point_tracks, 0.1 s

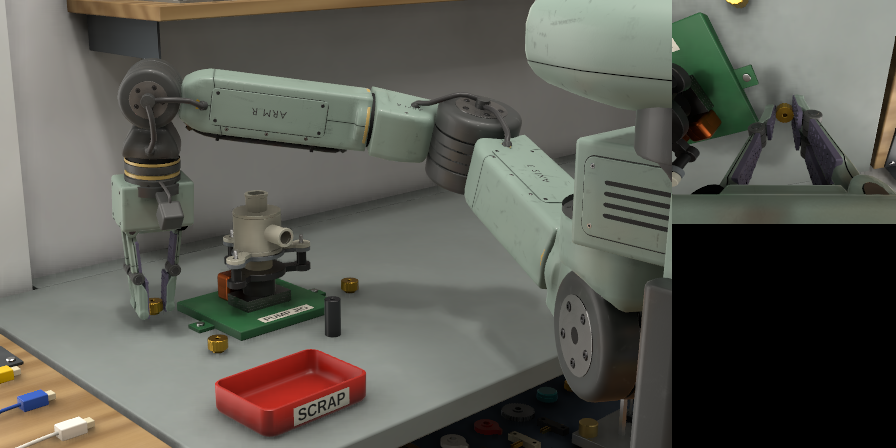R -216 86 1218, -5 94 34, -91 10 -41, 20. Camera 444, -1 -96 -27
0: (151.7, 199.6, 1.177)
1: (169.4, 293.3, 1.226)
2: (136.1, 297.6, 1.209)

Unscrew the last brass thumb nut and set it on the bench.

0: (152.1, 207.9, 1.179)
1: (166.3, 301.7, 1.226)
2: (139.5, 305.2, 1.213)
